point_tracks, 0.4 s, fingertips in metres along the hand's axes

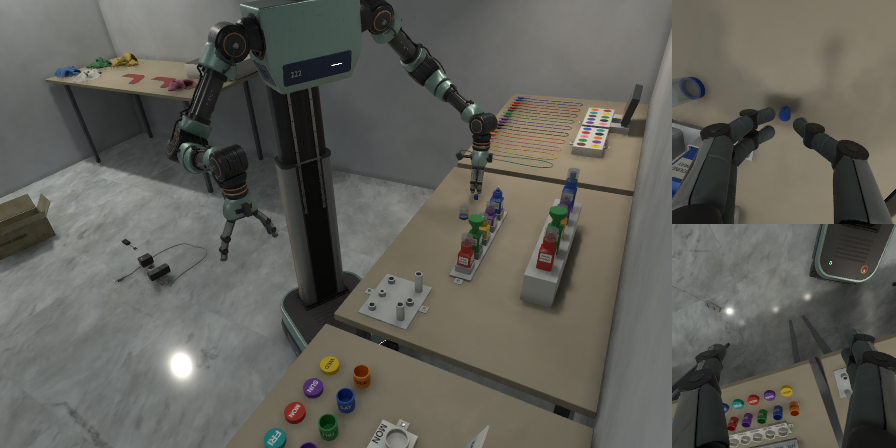R -229 49 1194, 9 83 55, 76 -42 50, 126, tips 0 -75 146, 12 74 147, -12 74 147. L 515 -133 1661, 5 88 47, 38 -45 81, 19, tips 0 19 146, 12 -18 146, -12 -17 146. Base. Camera 897, -9 -83 -55
0: (238.1, 202.7, 1.129)
1: (223.3, 254.4, 1.158)
2: (270.8, 230.0, 1.231)
3 thumb: (0.000, -0.075, 0.146)
4 index: (0.012, 0.074, 0.147)
5 middle: (-0.012, 0.074, 0.147)
10: (479.1, 155.2, 1.605)
11: (476.6, 184.5, 1.677)
12: (475.2, 188.6, 1.645)
13 thumb: (0.000, 0.019, 0.146)
14 index: (0.012, -0.018, 0.146)
15 middle: (-0.012, -0.017, 0.146)
base: (0.000, 0.000, 0.000)

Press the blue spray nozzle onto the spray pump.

0: (238.1, 202.6, 1.129)
1: (223.2, 254.3, 1.158)
2: (270.8, 230.0, 1.231)
10: (478.3, 160.2, 1.616)
11: (475.7, 189.2, 1.687)
12: (475.3, 193.0, 1.658)
13 thumb: (0.000, 0.015, 0.146)
14 index: (0.012, -0.014, 0.146)
15 middle: (-0.012, -0.013, 0.146)
